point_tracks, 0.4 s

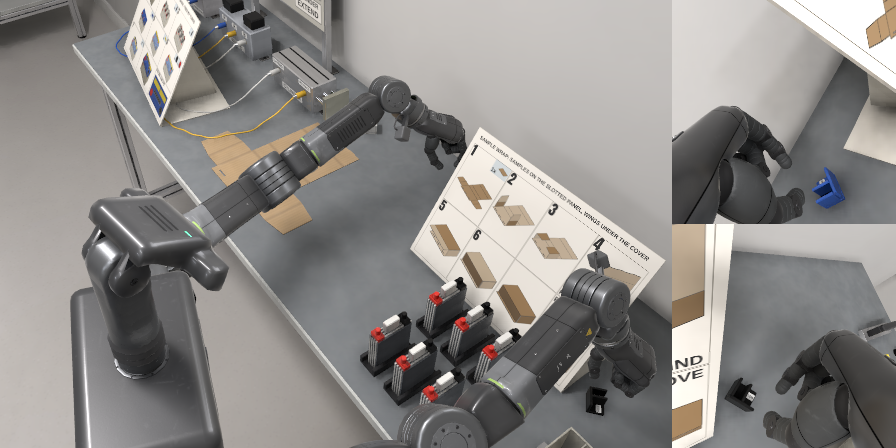R 445 250 1065, -13 66 74, 96 27 -7, 10, tips 16 28 124, 16 63 125, 6 43 74, -10 40 65, -21 39 59. L 249 -134 1435, 20 68 71, -98 12 16, 11, tips 16 -27 123, 17 -64 124, 6 -43 72, -10 -40 65, -21 -39 58. Base. Camera 1055, 0 -69 -72
0: (641.5, 336.6, 0.977)
1: (597.4, 372.9, 1.066)
2: (615.3, 378.0, 1.064)
3: (0.016, 0.028, 0.124)
4: (0.016, 0.063, 0.125)
5: (0.006, 0.043, 0.074)
6: (-0.010, 0.040, 0.065)
7: (-0.021, 0.039, 0.059)
10: (443.6, 119.5, 1.350)
11: (440.8, 163.4, 1.438)
12: (455.1, 161.5, 1.433)
13: (0.016, -0.027, 0.123)
14: (0.017, -0.064, 0.124)
15: (0.006, -0.043, 0.072)
16: (-0.010, -0.040, 0.065)
17: (-0.021, -0.039, 0.058)
base: (0.000, 0.000, 0.000)

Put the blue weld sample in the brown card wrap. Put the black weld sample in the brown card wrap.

0: (631.2, 349.9, 1.004)
1: (591.9, 385.0, 1.094)
2: (603.6, 388.4, 1.092)
3: (0.016, 0.034, 0.123)
4: (0.016, 0.060, 0.124)
5: (0.006, 0.044, 0.073)
6: (-0.010, 0.041, 0.065)
10: (443.7, 133.1, 1.378)
11: (437.6, 175.8, 1.467)
12: (458.3, 173.3, 1.459)
13: (0.015, -0.018, 0.124)
14: (0.016, -0.075, 0.125)
15: (0.006, -0.043, 0.074)
16: (-0.010, -0.041, 0.066)
17: (-0.021, -0.039, 0.060)
